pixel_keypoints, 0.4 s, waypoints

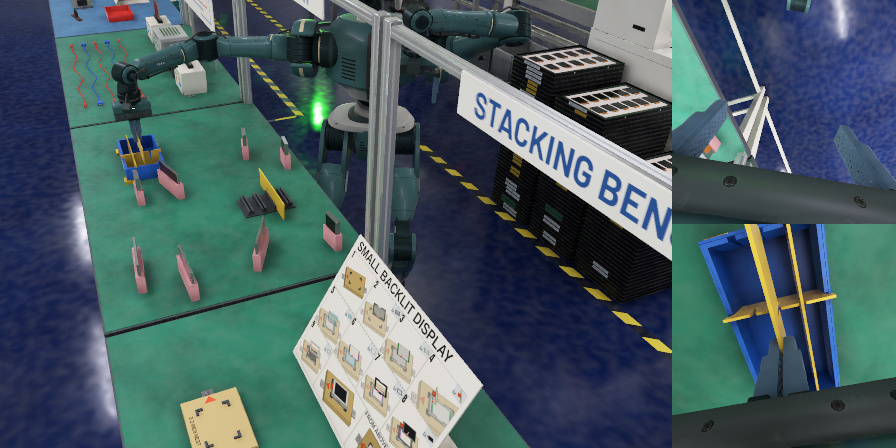R -627 -274 1980, 0 84 55, -92 22 -33, 2. L 204 -345 1699, 0 83 55, 99 7 -9, 110. Base. Camera 960, 0 -83 -55

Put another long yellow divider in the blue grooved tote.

R296321503305374502301375504 B500500500
